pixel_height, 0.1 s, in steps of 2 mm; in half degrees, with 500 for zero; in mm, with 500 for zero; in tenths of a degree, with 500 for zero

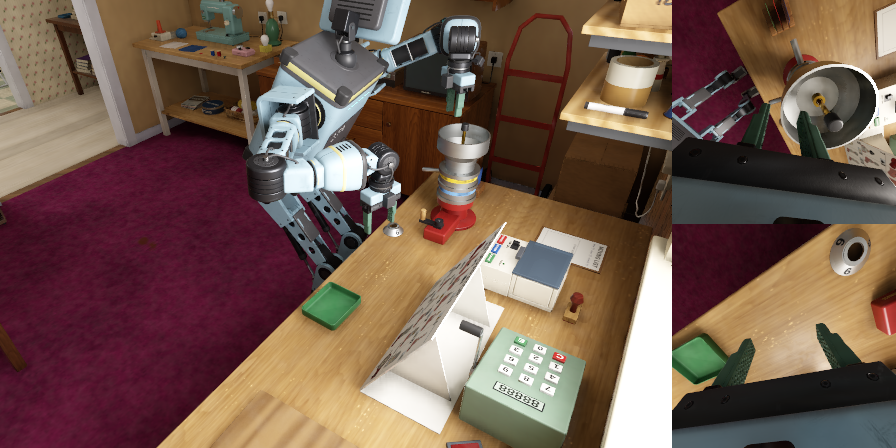R 99 796 1115, -1 100 0, 78 1 62, 80. L 343 573 1390, 0 100 0, 35 0 -94, 36. Base. Camera 1687, -2 58 81, 100 3 0

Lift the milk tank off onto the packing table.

R378222445 L451115548500500500500 B500500500
